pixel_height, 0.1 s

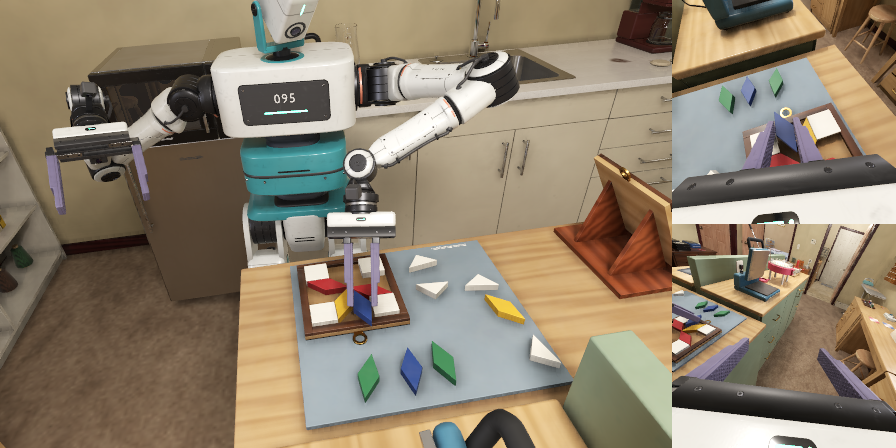R -444 399 691, 35 44 -83, -89 -11 -44, 128. L 16 604 615, -3 76 -65, -100 -1 5, 34. Base. Camera 669, -3 57 82, 100 6 0

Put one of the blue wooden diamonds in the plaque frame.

L361297062500491500494 B500500500
